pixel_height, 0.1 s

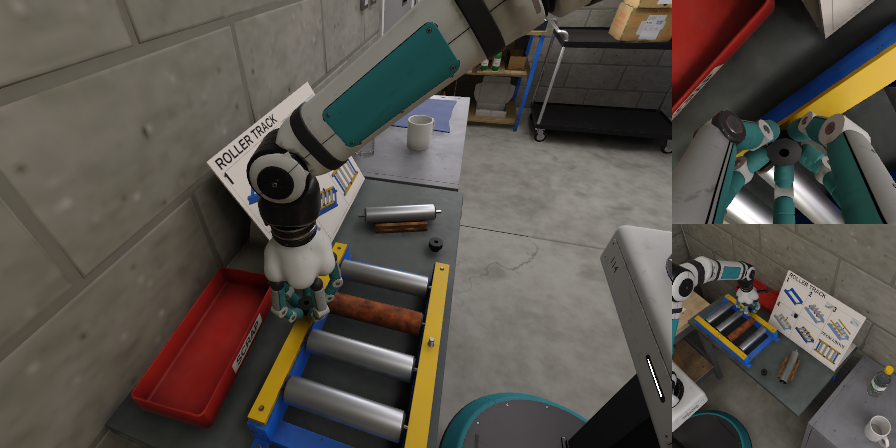R -70 446 347, 0 100 0, 93 0 -36, 24, tips 0 -20 146, 19 -6 147, 11 17 146, -12 16 146, -19 -6 146. Base. Camera 527, -3 63 77, 100 5 0

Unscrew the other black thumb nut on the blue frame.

R306302082500501500486t500501499i498501499m499498499r501499499l502501499 B500500500
